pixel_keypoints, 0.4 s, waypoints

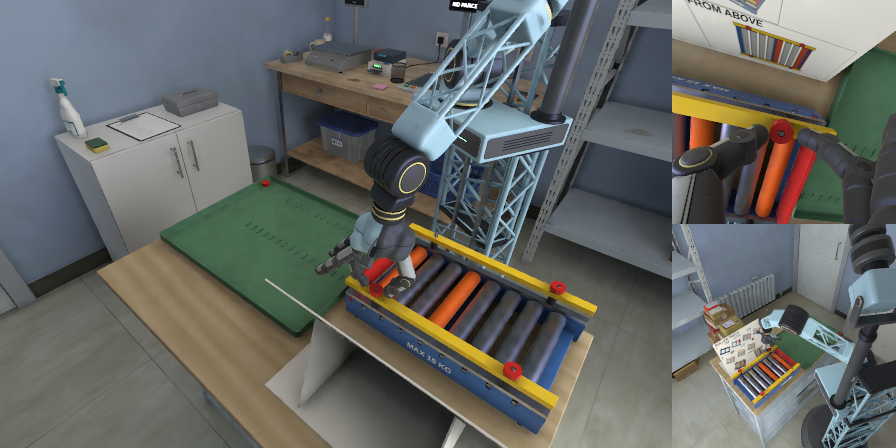R 83 123 800, -5 78 62, -88 -33 34, 32, tips 0 -30 176, 30 116 164, 0 26 177, -30 116 164. Base. Camera 715, 0 -80 -60

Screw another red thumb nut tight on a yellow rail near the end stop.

R547515500552581515525586475t500500500i500508493m500501501r500509493 B500500500
